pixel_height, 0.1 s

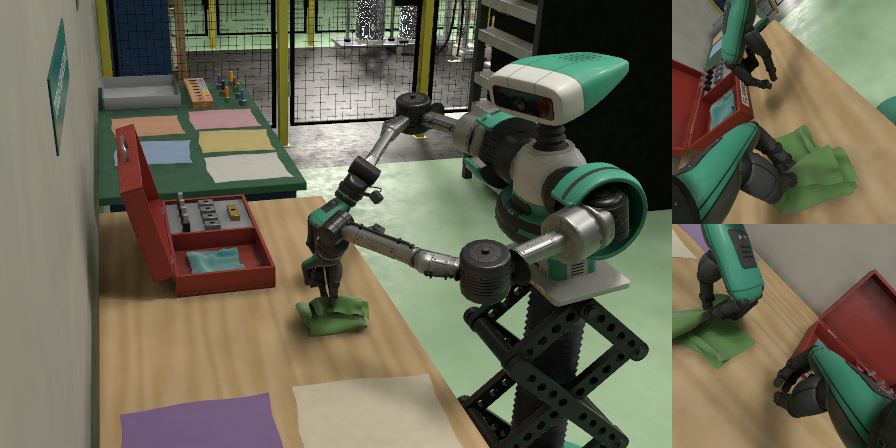R -5 864 1746, -1 100 0, -90 -1 -43, 3, tips 14 37 125, 24 56 125, 6 56 126, -10 41 66, -22 39 60. L 6 890 1569, 6 99 -14, 35 -16 -92, 0, tips 16 -29 124, 23 -45 124, 6 -44 124, -10 -43 56, -22 -42 51. Base. Camera 951, 1 41 91, 100 -2 0

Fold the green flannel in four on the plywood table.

R325252088500500499500t500500500i500500500m500500500r500500500l500500500 L326302045499498500499t503466486i495514492m498512492r500500500l501501500 B500500500
